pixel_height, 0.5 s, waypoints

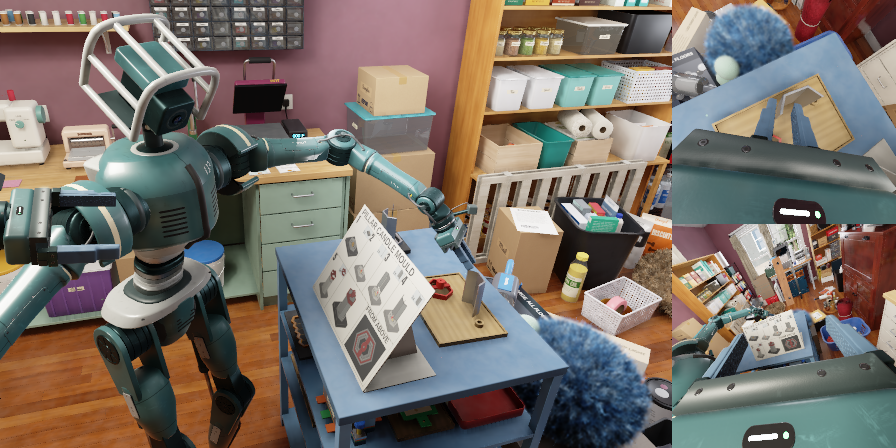R -310 371 635, 91 17 38, 36 17 -92, 110. L 403 782 1192, 59 77 -26, -41 0 -91, 22. Base. Camera 927, 2 49 87, 100 -4 0

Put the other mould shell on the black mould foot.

R108223555 L472270121500500500500 B500500500
